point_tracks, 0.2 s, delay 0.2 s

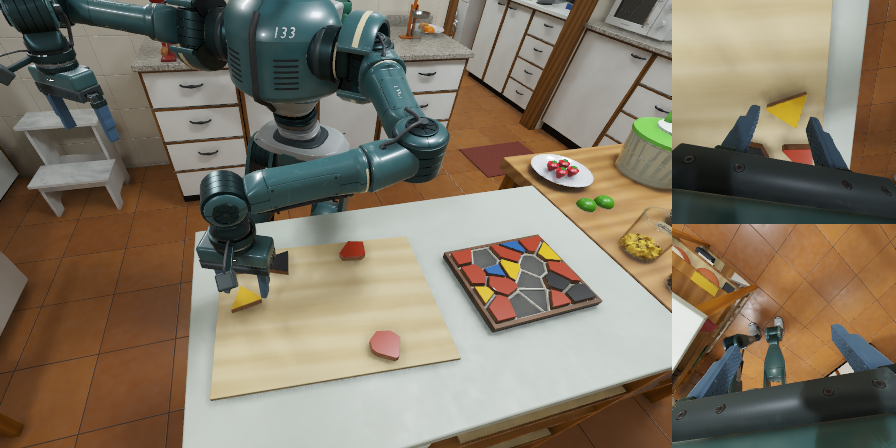R -511 -198 691, -5 72 69, -93 -29 24, 110. L -162 115 602, -4 72 69, -99 -12 6, 58. Base. Camera 1441, 5 -72 -69
0: (58.4, 67.1, 0.608)
1: (113.2, 134.5, 0.676)
2: (66.0, 120.7, 0.707)
10: (234.1, 241.4, 0.519)
11: (224.2, 283.9, 0.604)
12: (266.2, 289.4, 0.600)
base: (0.000, 0.000, 0.000)

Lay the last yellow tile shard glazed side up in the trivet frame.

10: (235.0, 247.1, 0.526)
11: (225.1, 288.3, 0.611)
12: (266.5, 293.8, 0.607)
